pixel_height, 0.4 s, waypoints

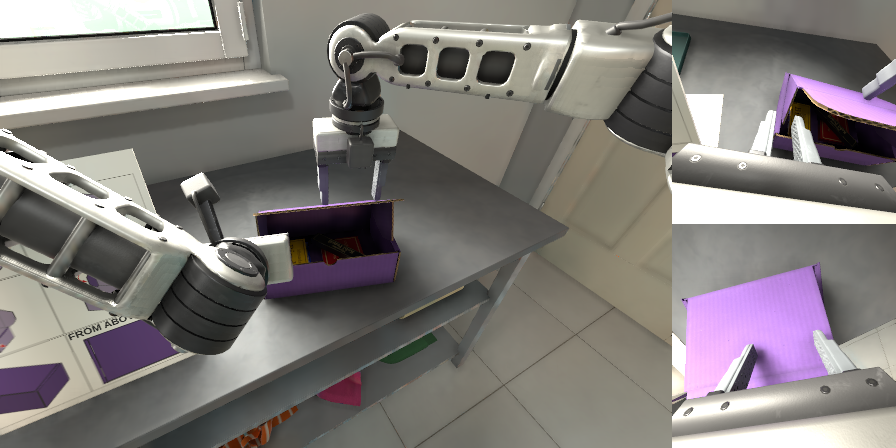R 24 268 398, -2 100 7, 99 1 17, 75. L -120 295 302, -14 55 82, 98 -2 18, 22. Base. Head -9 40. Camera 432, 0 64 77, 100 0 0

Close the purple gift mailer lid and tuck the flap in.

R351204147500500500501 L210245169455500493510 B500500500
